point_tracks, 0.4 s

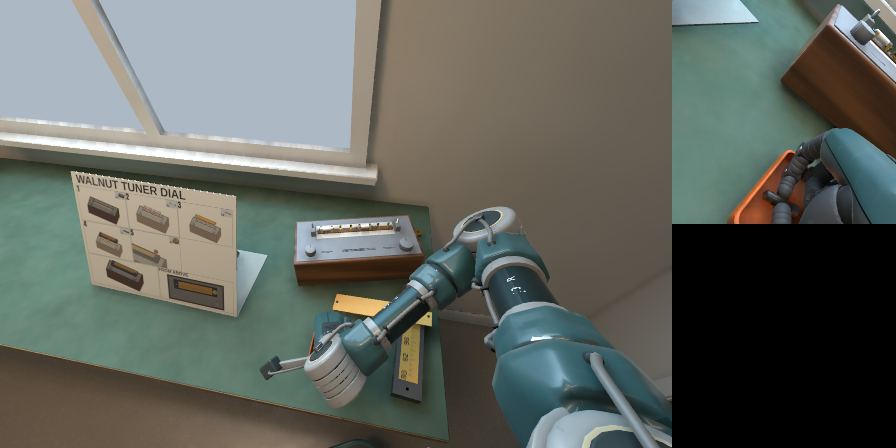R -24 274 604, 0 68 73, -8 -73 68, 0, tips 18 35 107, 20 54 109, 7 45 62, -11 43 55, -22 42 50. Base. Camera 1432, 0 -68 -73
0: (322.6, 321.7, 0.516)
1: (324.6, 347.7, 0.598)
2: (324.2, 338.6, 0.611)
3: (0.018, 0.035, 0.107)
4: (0.020, 0.054, 0.109)
5: (0.007, 0.045, 0.062)
6: (-0.011, 0.043, 0.055)
7: (-0.022, 0.042, 0.050)
base: (0.000, 0.000, 0.000)

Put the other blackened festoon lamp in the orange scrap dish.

0: (322.2, 321.8, 0.517)
1: (324.5, 349.7, 0.595)
2: (323.8, 337.2, 0.614)
3: (0.018, 0.029, 0.107)
4: (0.019, 0.060, 0.109)
5: (0.007, 0.045, 0.063)
7: (-0.022, 0.042, 0.051)
